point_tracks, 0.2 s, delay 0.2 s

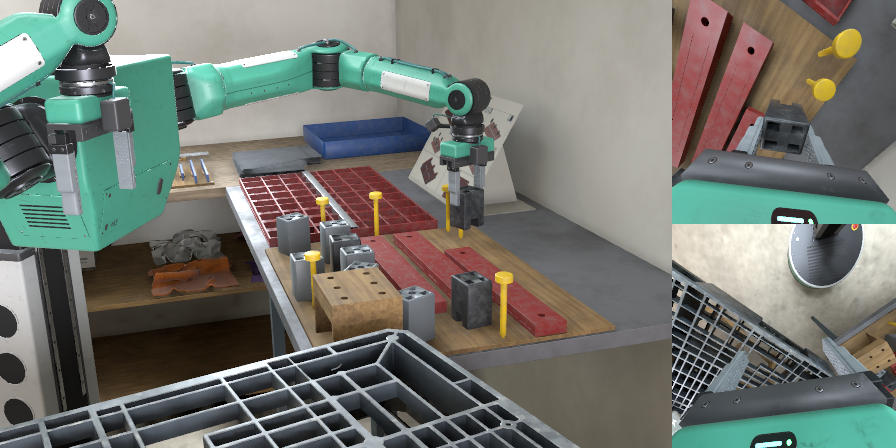R -288 -40 984, 4 95 29, 29 -29 91, 110. L 274 -57 1682, 4 95 29, 83 -19 53, 55. Base. Camera 576, -4 -95 -29
0: (87.2, 92.1, 0.948)
1: (68.7, 204.7, 0.924)
2: (127.9, 177.5, 1.043)
10: (466.3, 139.3, 1.647)
11: (478.9, 192.5, 1.702)
12: (452.2, 198.9, 1.662)
base: (0.000, 0.000, 0.000)

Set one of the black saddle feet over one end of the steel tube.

0: (86.8, 92.2, 0.948)
1: (68.4, 204.9, 0.924)
2: (127.6, 177.6, 1.042)
10: (453.5, 98.9, 1.662)
11: (464.8, 153.5, 1.714)
12: (441.2, 157.9, 1.681)
